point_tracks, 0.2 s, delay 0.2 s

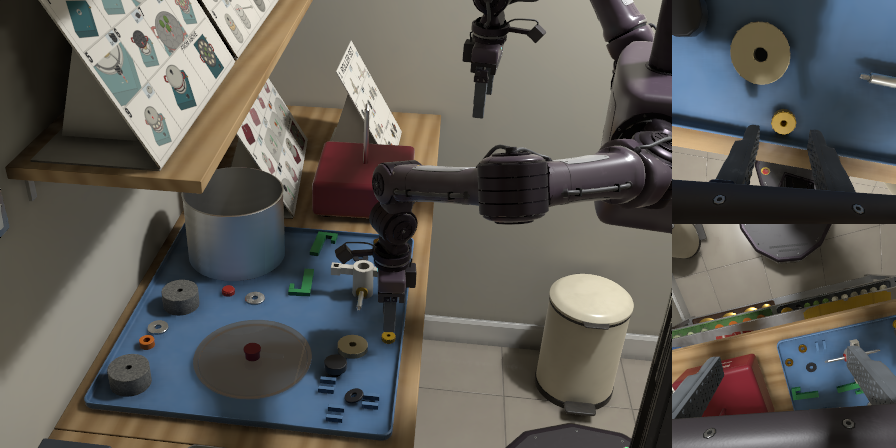R 286 -242 1596, 0 85 53, -28 50 -82, 110. L 99 173 1527, 0 85 52, 3 -52 85, 43. Base. Camera 1008, 1 -85 -52
0: (488.2, 38.8, 1.533)
1: (486.4, 86.3, 1.649)
2: (477.2, 111.6, 1.543)
10: (390.4, 262.3, 1.465)
11: (387.5, 305.6, 1.554)
12: (388.3, 326.3, 1.500)
base: (0.000, 0.000, 0.000)

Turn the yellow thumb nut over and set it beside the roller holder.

0: (488.2, 38.8, 1.533)
1: (486.3, 86.3, 1.650)
2: (477.1, 111.6, 1.543)
10: (390.7, 269.9, 1.473)
11: (387.7, 312.4, 1.563)
12: (388.6, 333.2, 1.509)
